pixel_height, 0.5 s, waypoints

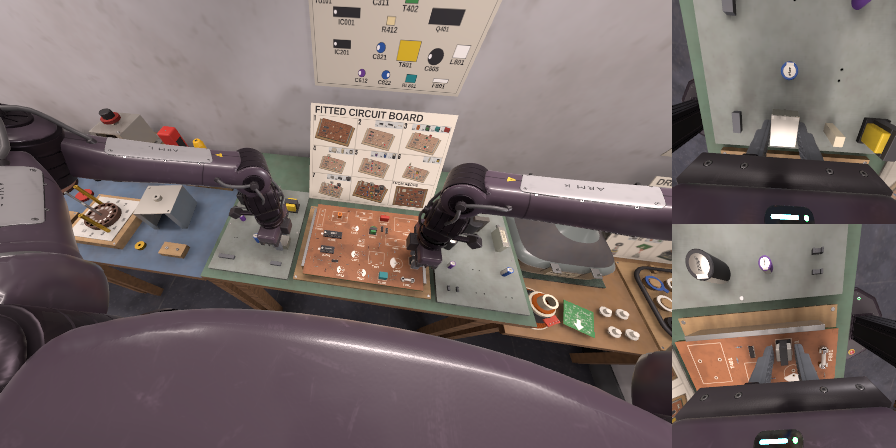R 220 583 240, 1 100 -1, -15 0 -99, 30. L -167 610 311, 0 100 0, 15 0 99, 35. Base. Camera 631, 0 85 52, 100 0 0

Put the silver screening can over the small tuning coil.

R416255066500500501500 L280235047500499500490 B500500500
